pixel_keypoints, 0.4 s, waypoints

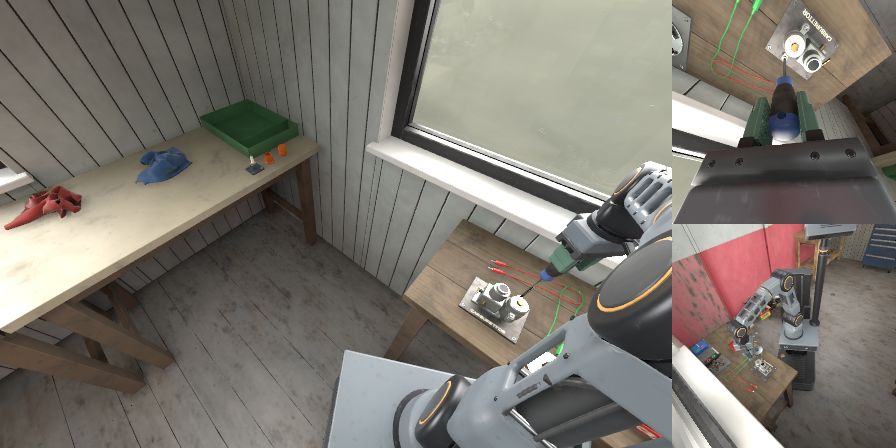R 477 76 513, 2 65 76, -100 7 -4, 31. Base. Head 12 49. Camera 1476, 0 -66 -75

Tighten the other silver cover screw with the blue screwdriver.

R773496516737564488716544534 B500500500
